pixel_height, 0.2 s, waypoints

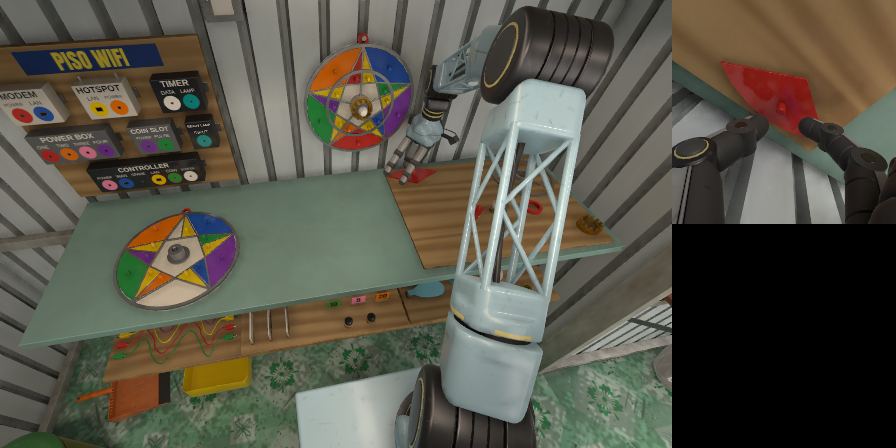R 269 657 864, -7 100 5, -68 -1 -73, 31, tips 0 -28 176, 30 124 157, 0 26 178, -30 125 157. Base. Camera 723, 0 75 66, 100 0 0

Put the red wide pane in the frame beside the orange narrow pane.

R414161066501500499501t500499500i500500500m500500500r500499500 B500500500
